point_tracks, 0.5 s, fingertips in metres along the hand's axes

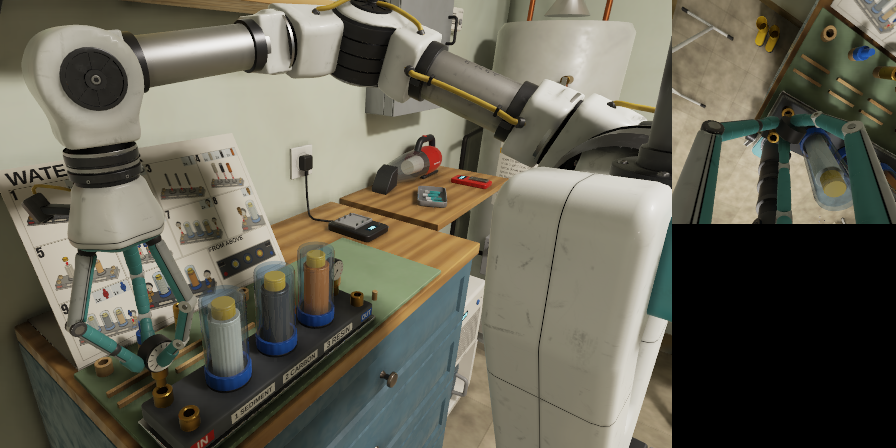R -205 144 471, 1 92 40, 61 -32 72, 16, tips 0 -13 199, 14 8 200, -12 7 200. Base. Camera 433, 2 -93 -38
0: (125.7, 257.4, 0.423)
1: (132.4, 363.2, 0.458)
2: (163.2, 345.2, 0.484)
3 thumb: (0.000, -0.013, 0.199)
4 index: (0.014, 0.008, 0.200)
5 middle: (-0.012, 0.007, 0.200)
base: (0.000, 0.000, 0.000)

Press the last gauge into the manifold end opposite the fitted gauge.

0: (127.9, 271.0, 0.429)
1: (140.8, 370.4, 0.470)
2: (158.8, 359.5, 0.485)
3 thumb: (0.000, -0.009, 0.198)
4 index: (0.006, 0.004, 0.197)
5 middle: (-0.004, 0.003, 0.197)
